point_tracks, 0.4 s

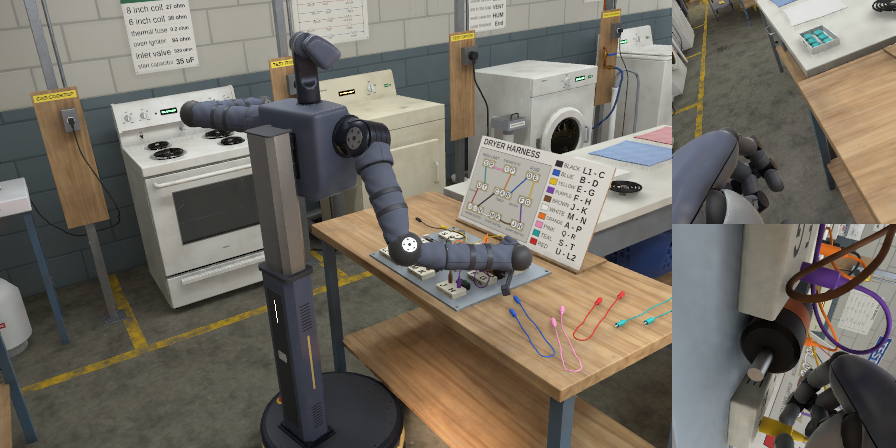R 567 104 1793, 72 14 68, -63 -28 73, 0, tips 16 35 106, 18 56 109, 6 45 62, -10 43 56, -22 41 51. L -135 -304 2332, 26 96 8, -85 26 -45, 13, tips 17 -27 106, 18 -67 108, 6 -44 74, -10 -40 66, -21 -39 60. Base. Camera 865, -8 -92 -38
0: (498.6, 252.7, 1.711)
1: (522.2, 258.0, 1.785)
2: (516.6, 255.9, 1.800)
3: (0.016, 0.035, 0.106)
4: (0.018, 0.056, 0.109)
5: (0.006, 0.045, 0.062)
6: (-0.010, 0.043, 0.056)
7: (-0.022, 0.041, 0.051)
10: (293.3, 117.7, 2.322)
11: (297.4, 147.9, 2.324)
12: (304.8, 146.2, 2.339)
13: (0.017, -0.027, 0.106)
14: (0.018, -0.067, 0.108)
15: (0.006, -0.044, 0.074)
16: (-0.010, -0.040, 0.066)
17: (-0.021, -0.039, 0.060)
base: (0.000, 0.000, 0.000)

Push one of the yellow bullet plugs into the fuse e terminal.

0: (498.6, 256.4, 1.714)
1: (522.1, 261.8, 1.788)
2: (516.5, 259.6, 1.802)
3: (0.021, 0.059, 0.090)
4: (0.024, 0.033, 0.090)
6: (-0.011, 0.043, 0.056)
7: (-0.021, 0.041, 0.052)
10: (293.8, 117.5, 2.321)
11: (297.9, 147.7, 2.323)
12: (305.3, 146.0, 2.338)
16: (-0.010, -0.040, 0.065)
17: (-0.021, -0.039, 0.059)
